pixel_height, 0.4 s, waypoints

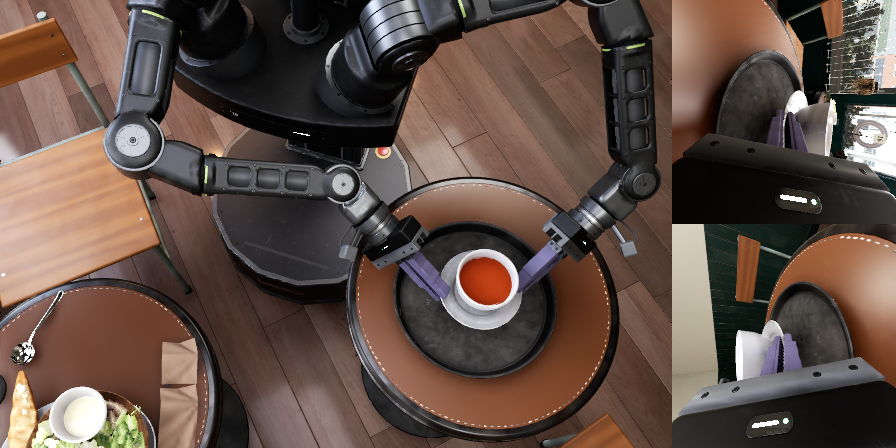R 185 1057 323, 68 43 -59, -55 83 -2, 5. L 328 1057 334, -67 48 -56, -56 -83 -4, 6. Camera 1124, 0 92 39, 100 0 0

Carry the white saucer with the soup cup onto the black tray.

R441289065501498498495 L517285065499500501494
